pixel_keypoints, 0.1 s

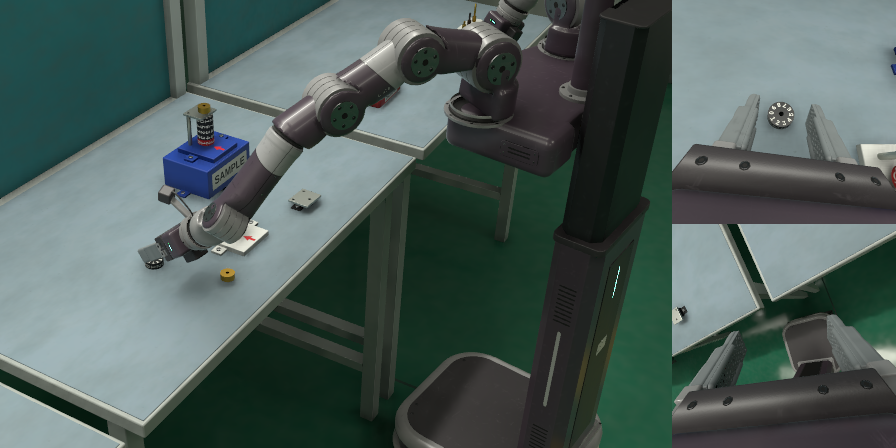R 327 -371 2143, -45 73 51, 66 -11 74, 94. L -337 43 1779, -66 22 72, 60 -44 67, 55. Base. Camera 1925, 2 -83 -55

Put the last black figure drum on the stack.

R669192500 L355518505 B500500500
